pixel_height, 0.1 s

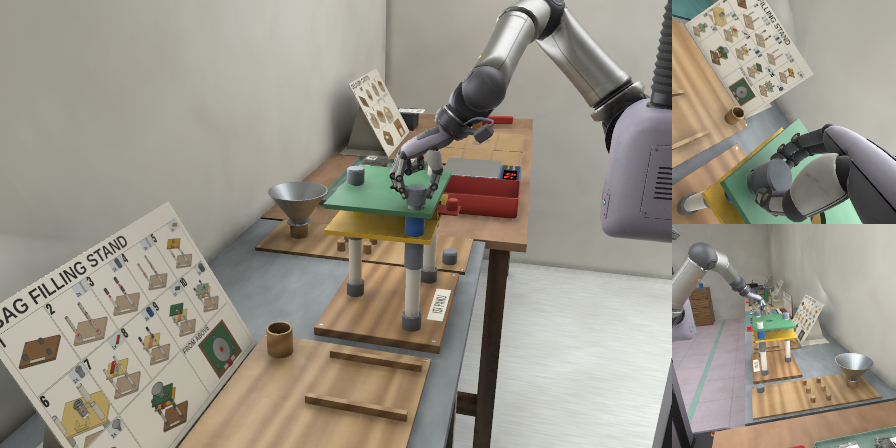R 132 343 1008, -3 100 1, -99 -3 12, 27, tips 13 18 104, 20 57 106, 5 57 105, -8 36 46. Base. Camera 617, 0 37 93, 100 1 0

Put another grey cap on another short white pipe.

R414192271500500500485t501514497i499491498m500493498r500500500 B500500500
